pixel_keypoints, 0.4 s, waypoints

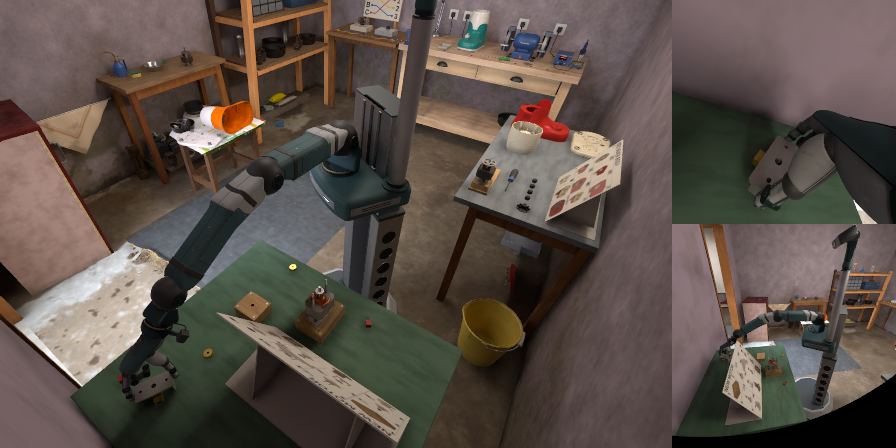R -436 383 812, 13 87 47, -82 36 -44, 56, tips 15 -2 125, 15 94 126, 6 44 68. Base. Camera 883, 2 -75 -67

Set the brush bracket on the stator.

R296688497330727497304750504t500505501i500495501m500500500 B500500500
